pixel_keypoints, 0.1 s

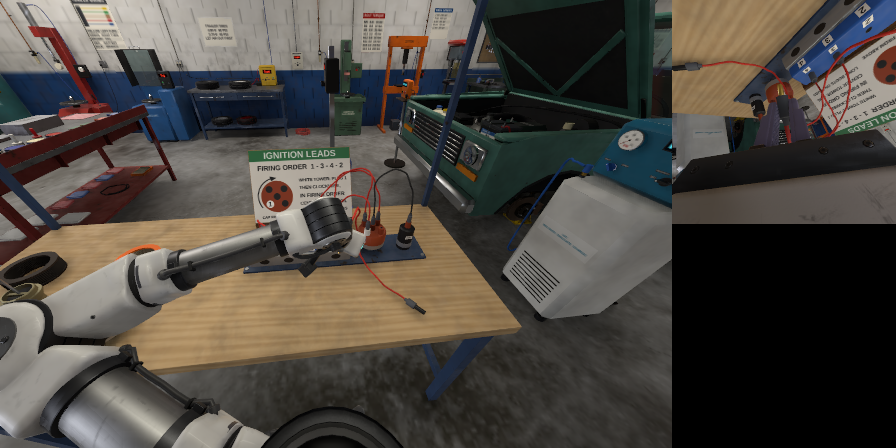R 15 47 557, 13 22 97, -90 -39 21, 14. Base. Camera 654, 0 -79 -62

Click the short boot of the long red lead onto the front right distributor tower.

R528506519533512522526508515 B500500500
